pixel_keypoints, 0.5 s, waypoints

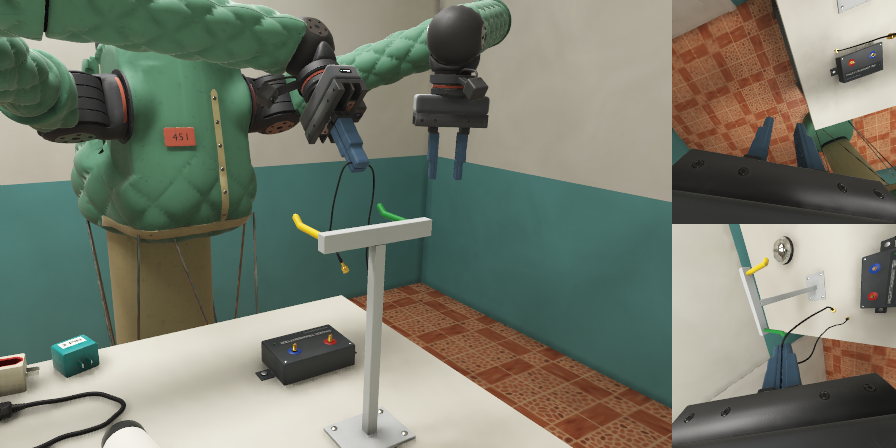R 29 -84 703, 36 85 -39, -39 52 76, 0. L 177 -85 859, -2 96 26, -100 -3 2, 30. Camera 1220, 2 -96 -27

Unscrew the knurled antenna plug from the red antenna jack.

R489304500523399503518410498 L613308500
